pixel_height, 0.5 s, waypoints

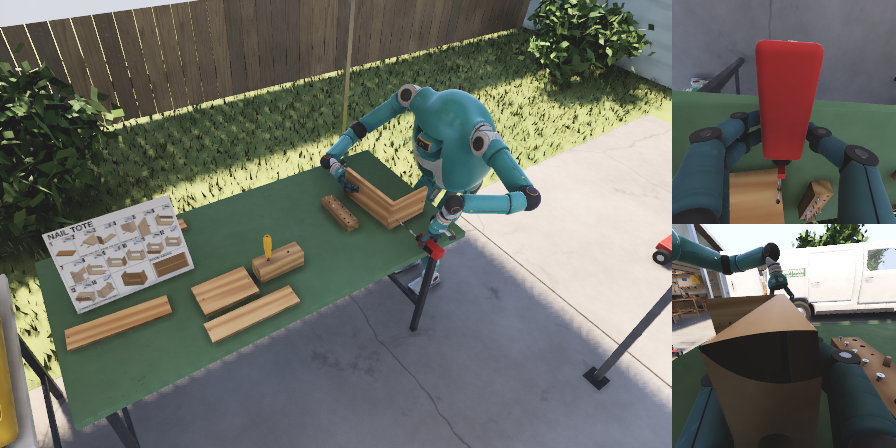R 167 1274 1615, 61 1 -79, -79 1 -61, 11, tips 0 -16 145, 12 12 146, -12 12 146. L 432 1286 1283, -24 97 7, -77 -15 -62, 35, tips 0 26 145, 12 -26 146, -12 -26 146. Base. Camera 1359, 3 68 73, 100 -5 0

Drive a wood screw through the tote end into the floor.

R358186085500500500489t500538475i500469482m500472485 L423240074500500500485t500463482i500534485m500534485 B500500500
